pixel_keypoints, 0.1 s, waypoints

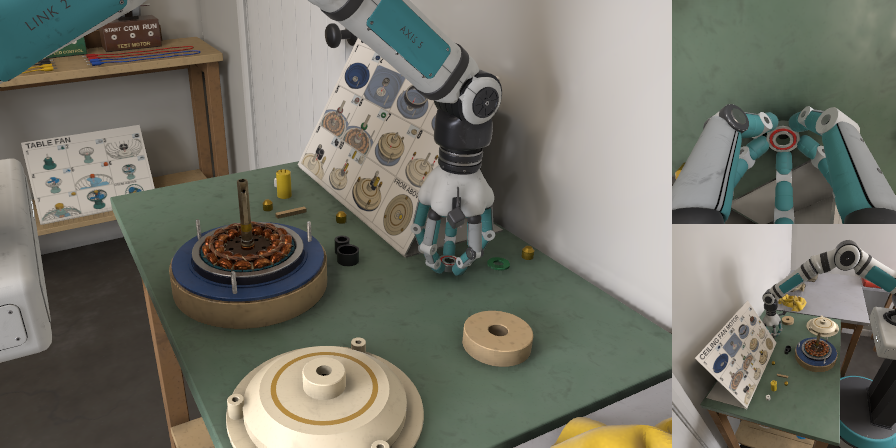R 169 51 971, -1 88 47, -44 -43 79, 31, tips 0 -24 146, 21 -7 147, 13 18 147, -15 20 146, -23 -8 147. Base. Camera 511, -1 -89 -46

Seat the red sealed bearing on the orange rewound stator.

R621421488619540496607523483t500507497i491503496m494492496r505494496l510504495 B500500500
